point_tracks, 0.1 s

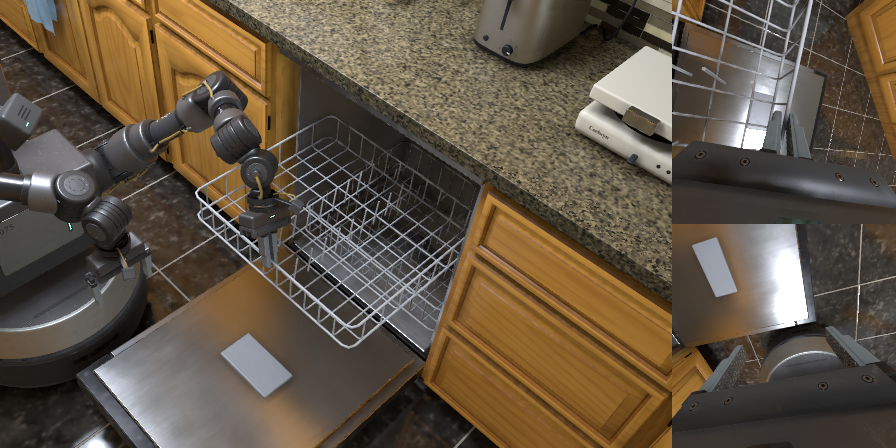R -460 133 1459, -8 68 73, -70 48 -52, 110. L -146 80 1484, 7 94 34, -66 30 -69, 9. Camera 1570, 8 -68 -73
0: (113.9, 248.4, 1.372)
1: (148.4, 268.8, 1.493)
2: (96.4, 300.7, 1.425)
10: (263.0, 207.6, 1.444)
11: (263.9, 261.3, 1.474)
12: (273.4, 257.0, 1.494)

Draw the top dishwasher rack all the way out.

0: (114.3, 248.6, 1.372)
1: (148.6, 268.9, 1.494)
2: (96.6, 300.8, 1.426)
10: (256.4, 213.5, 1.437)
11: (255.6, 267.8, 1.463)
12: (262.3, 265.3, 1.478)
